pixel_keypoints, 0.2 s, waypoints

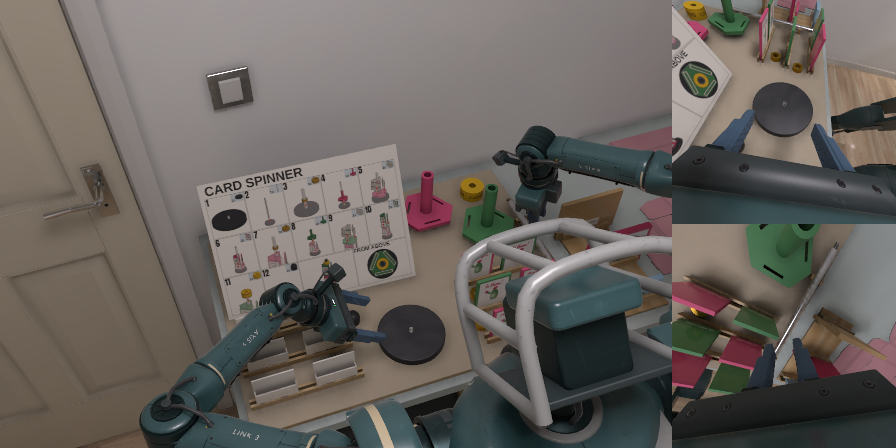R 419 -14 1414, 23 62 75, 50 -74 45, 26. L 67 185 1324, 79 22 57, 29 69 -66, 80. Base. Camera 1202, -6 -69 -73

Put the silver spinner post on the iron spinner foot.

R694427523689492525703472519 L485626500541670500526610500
